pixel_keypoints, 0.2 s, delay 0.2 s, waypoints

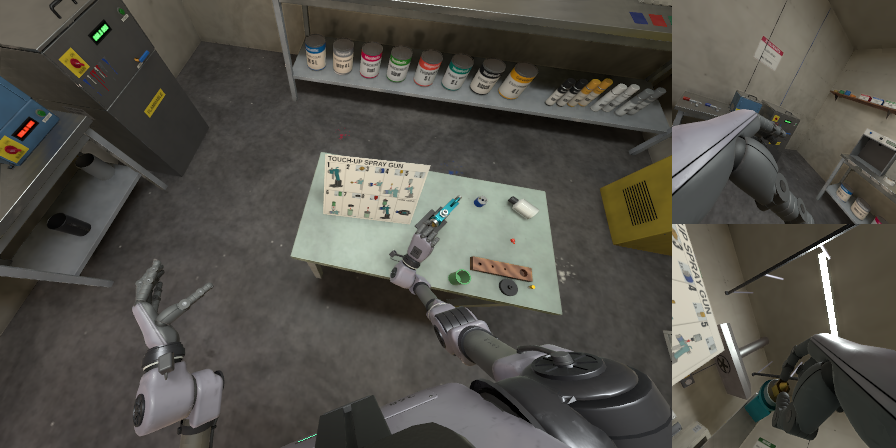R 352 5 814, 72 -66 22, -24 -53 -81, 6, tips 15 31 108, 22 60 110, 5 45 62, -12 43 56, -28 40 51. L -341 119 497, 25 -71 66, 91 40 8, 96, tips 15 12 123, 26 -105 124, 5 -106 125, -16 -106 122, -40 -102 103. Base. Head -18 69. Camera 958, 0 -36 -93

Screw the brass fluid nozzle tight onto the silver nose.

R574534500596502494596499505t500501499i500499500m500500500r500500500l500499501 L302662500371593500321564501 B500500500 E500500
